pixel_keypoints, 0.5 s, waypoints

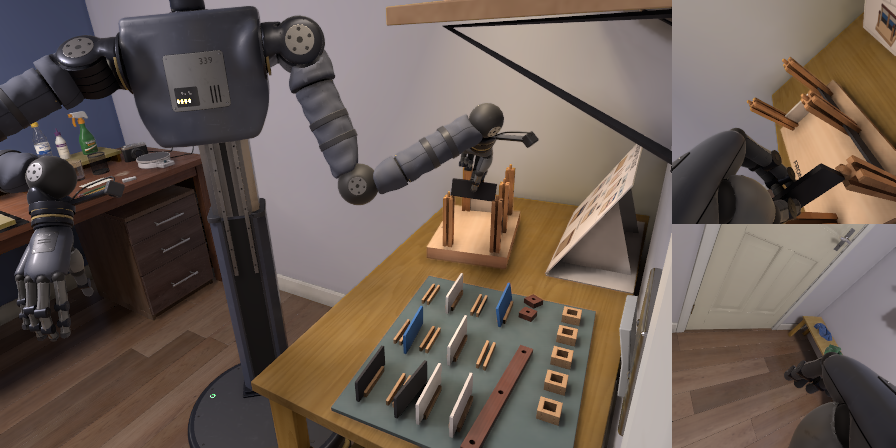R -429 140 770, 9 90 42, 12 41 -90, 96, tips 15 -12 123, 21 106 124, 4 106 125, -13 107 122, -28 104 102. L 356 -99 1199, -11 86 50, -35 43 -83, 2, tips 15 -38 125, 24 -55 126, 7 -56 125, -10 -41 59, -21 -41 54. Base. Camera 664, -9 -90 -42

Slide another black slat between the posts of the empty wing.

R215529500 L646378505636446506636444500t502492498i499504498m500504498r500500500l501500501
